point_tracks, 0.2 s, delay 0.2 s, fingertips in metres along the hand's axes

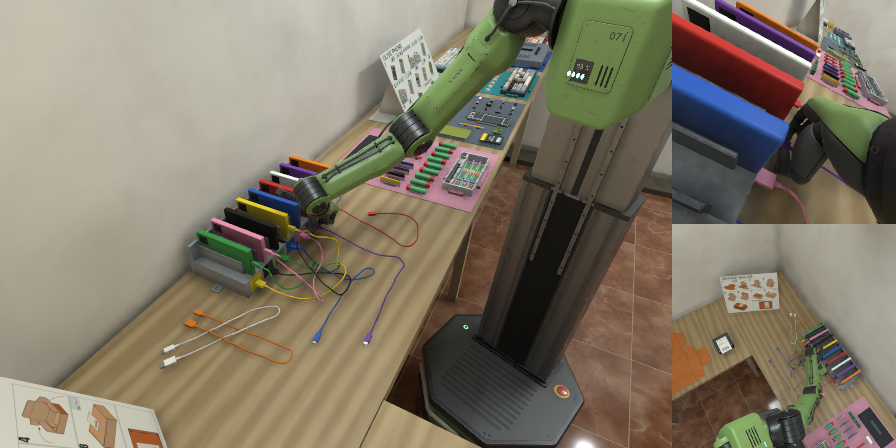R -53 14 1210, -16 73 66, 47 -53 70, 4, tips 16 33 107, 18 59 108, 7 45 63, -10 43 56. Base. Camera 789, -2 -78 -63
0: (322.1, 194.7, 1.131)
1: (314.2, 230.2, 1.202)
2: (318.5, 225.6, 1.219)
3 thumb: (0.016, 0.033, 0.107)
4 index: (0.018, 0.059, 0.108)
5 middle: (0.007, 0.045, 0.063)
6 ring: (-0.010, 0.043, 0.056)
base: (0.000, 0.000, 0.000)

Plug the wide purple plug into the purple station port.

0: (319.2, 194.2, 1.133)
1: (311.7, 229.3, 1.206)
2: (315.3, 225.5, 1.220)
3 thumb: (0.021, 0.057, 0.092)
4 index: (0.023, 0.037, 0.091)
5 middle: (0.007, 0.046, 0.064)
